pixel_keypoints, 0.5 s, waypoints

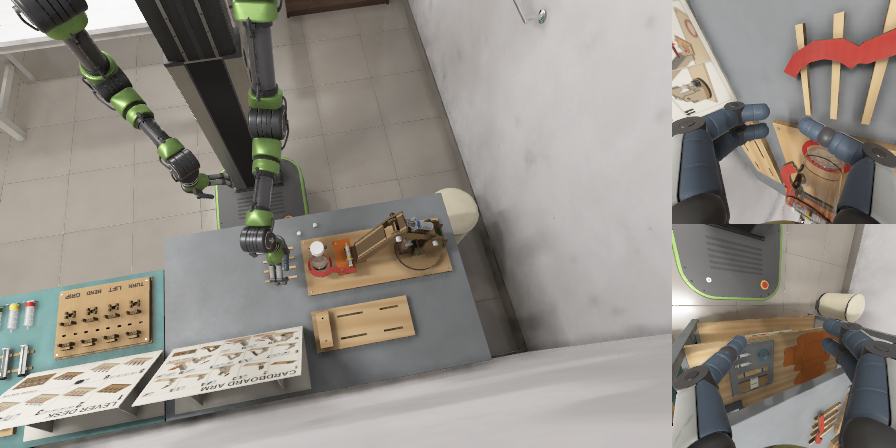R -428 -126 1414, 46 12 88, 81 -46 -36, 84, tips 0 -51 146, 12 50 147, -12 50 147. L -167 171 1265, 20 77 61, 15 -64 75, 28, tips 0 23 129, 12 -22 130, -12 -22 131. Base. Camera 2096, -1 -37 -93

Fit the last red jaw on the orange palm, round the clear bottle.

R359437500373459501395436499t500499500i500500500m500501500 L434530500445554511434569522t500500500i500500500m500500500 B500500500
